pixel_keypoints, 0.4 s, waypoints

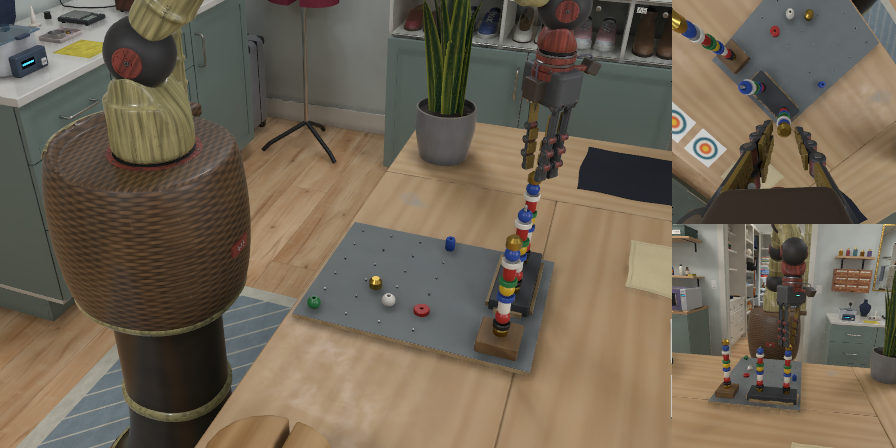R 357 -108 1271, 0 85 53, -46 -47 75, 35. Base. Camera 833, 0 -85 -53

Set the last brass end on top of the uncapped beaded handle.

R690297484695402487665386483 B500500500
